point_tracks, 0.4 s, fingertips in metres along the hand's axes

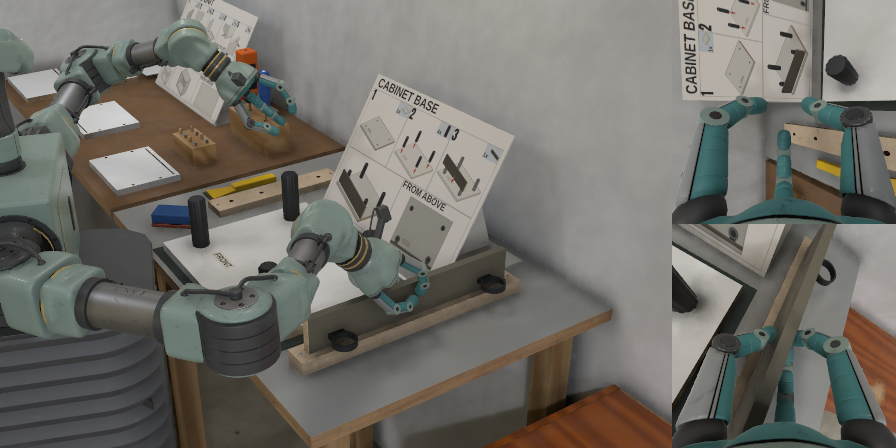R 126 113 1472, 62 43 65, 53 39 -76, 12, tips 0 -18 147, 10 8 144, -8 8 144. L -111 -213 1811, 77 62 17, -46 72 -52, 45, tips 0 31 147, 26 -16 146, -27 -15 146. Base. Camera 858, -3 -88 -47
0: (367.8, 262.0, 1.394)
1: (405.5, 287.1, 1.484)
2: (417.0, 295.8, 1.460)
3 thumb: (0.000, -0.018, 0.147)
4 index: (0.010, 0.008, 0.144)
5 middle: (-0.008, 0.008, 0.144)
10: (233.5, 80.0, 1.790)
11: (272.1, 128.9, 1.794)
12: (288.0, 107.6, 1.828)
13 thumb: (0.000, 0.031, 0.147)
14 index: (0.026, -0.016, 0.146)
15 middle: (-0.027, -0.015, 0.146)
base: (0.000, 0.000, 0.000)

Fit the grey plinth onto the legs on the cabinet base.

0: (367.8, 258.2, 1.390)
1: (406.6, 284.5, 1.479)
2: (416.1, 291.6, 1.459)
3 thumb: (0.000, 0.007, 0.133)
4 index: (-0.011, -0.006, 0.128)
5 middle: (0.013, -0.008, 0.127)
10: (233.4, 80.0, 1.790)
11: (272.1, 128.8, 1.794)
12: (287.8, 107.7, 1.827)
14 index: (0.026, -0.015, 0.146)
